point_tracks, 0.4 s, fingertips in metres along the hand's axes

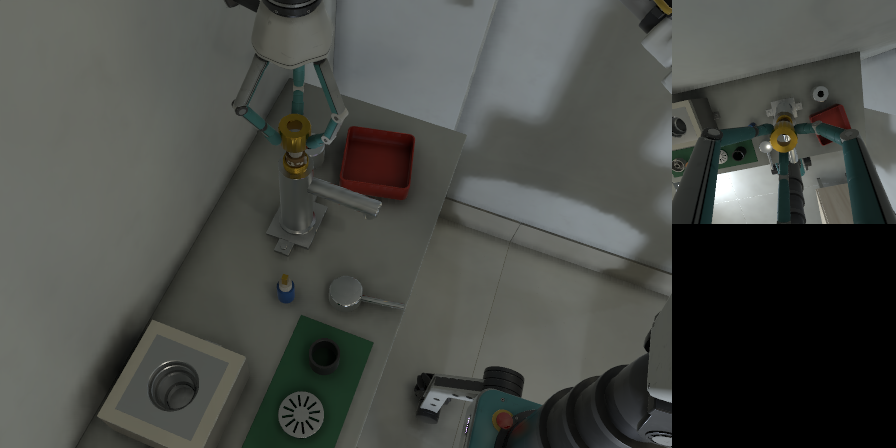R -51 -115 780, -4 50 86, 89 -37 26, 34, tips 0 -24 198, 20 12 198, -21 11 198. Base. Camera 840, 4 -50 -86
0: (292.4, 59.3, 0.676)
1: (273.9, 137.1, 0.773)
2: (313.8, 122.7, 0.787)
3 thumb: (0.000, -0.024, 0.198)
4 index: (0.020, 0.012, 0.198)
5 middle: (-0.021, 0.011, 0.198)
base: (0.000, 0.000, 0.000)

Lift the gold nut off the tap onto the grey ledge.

0: (274.0, 67.1, 0.650)
1: (262.8, 143.9, 0.749)
2: (293.8, 134.6, 0.758)
3 thumb: (0.000, -0.005, 0.193)
4 index: (-0.005, -0.004, 0.188)
5 middle: (0.005, -0.004, 0.188)
